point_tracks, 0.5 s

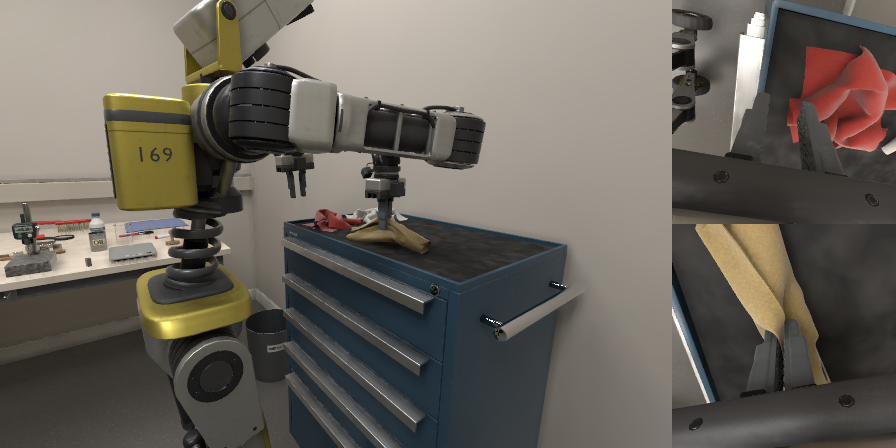R 127 2 833, -1 98 20, 71 -14 69, 4. L -121 -97 1017, 7 97 25, 82 -20 53, 25. Base. Camera 614, 0 -98 -20
0: (385.3, 177.6, 0.809)
1: (380.8, 224.5, 0.824)
2: (386.2, 223.3, 0.841)
10: (293.2, 154.1, 0.986)
11: (303.3, 191.4, 1.029)
12: (290.7, 193.5, 1.005)
base: (0.000, 0.000, 0.000)

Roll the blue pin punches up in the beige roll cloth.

0: (398.6, 176.3, 0.779)
1: (394.8, 225.2, 0.793)
2: (398.1, 223.5, 0.813)
10: (293.1, 154.1, 0.986)
11: (303.2, 191.4, 1.029)
12: (290.6, 193.5, 1.005)
